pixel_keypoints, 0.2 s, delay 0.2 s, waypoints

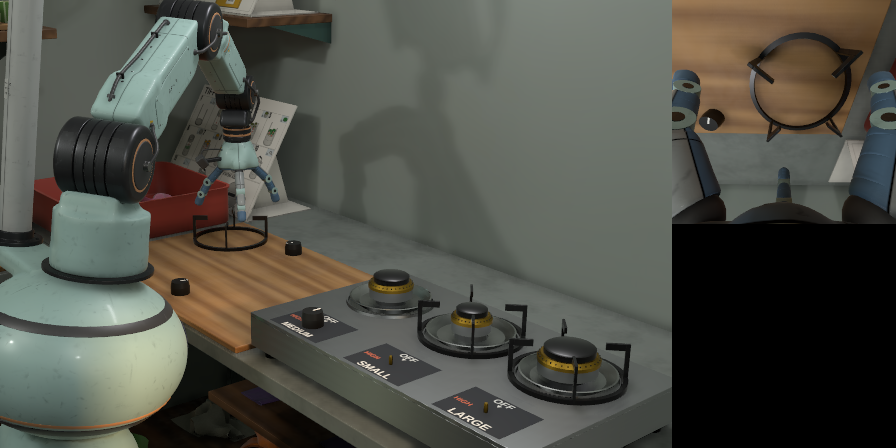R -211 -35 2147, 0 96 28, -16 -28 95, 142, tips 0 -98 138, 83 50 139, -84 48 137. Base. Camera 673, 1 -96 -29

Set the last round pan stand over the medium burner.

R394390506401485506390457505t500498497i502501497m499501499 B499500500
